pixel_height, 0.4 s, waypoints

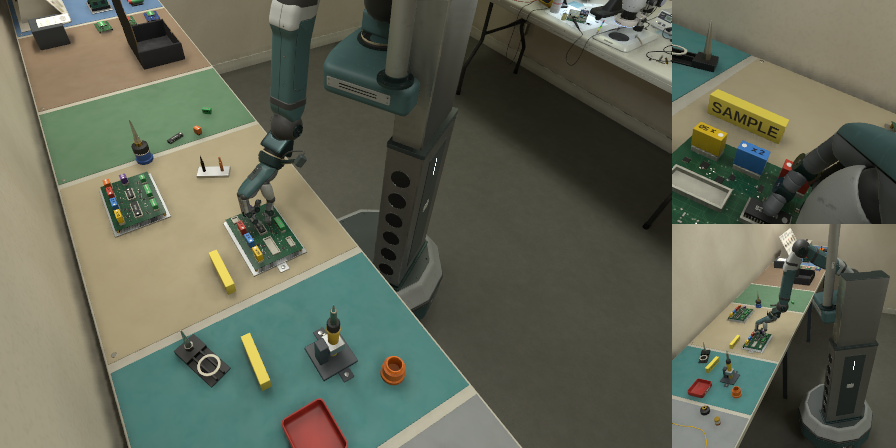R -174 810 728, 15 93 -34, -90 -2 -44, 2, tips 16 33 124, 22 56 124, 6 44 74. Base. Camera 849, 1 75 66, 100 -1 0

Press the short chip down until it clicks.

R262222026503499500501t500500500i497501502m500500499
